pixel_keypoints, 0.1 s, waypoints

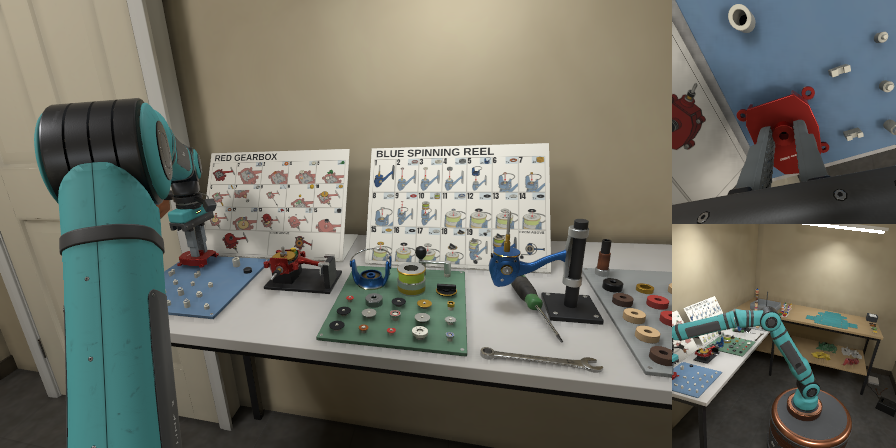R -360 68 1065, 8 94 33, -38 33 -86, 21. Base. Camera 430, -7 -94 -33

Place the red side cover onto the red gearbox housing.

R356451481371515477361522486 B500500500
